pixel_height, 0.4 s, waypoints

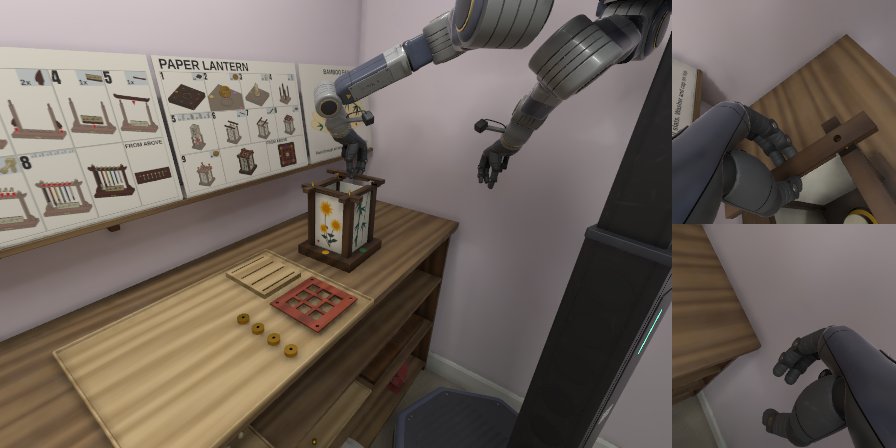R 457 280 948, 0 100 0, 3 0 100, 34, tips 15 23 125, 24 71 126, 6 71 125, -10 40 67, -21 39 60. L 63 265 945, 2 100 0, -58 1 -81, 16, tips 15 -31 124, 23 -62 126, 6 -62 125, -10 -43 56, -22 -42 51. Base. Camera 498, 1 41 91, 100 -3 0

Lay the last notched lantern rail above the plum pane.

R487180218500500500501t500500500i500500500m500500500r500501499l500500500 L354175222500500500485t501492498i500504499m500504499r500500500l500500500 B500500500
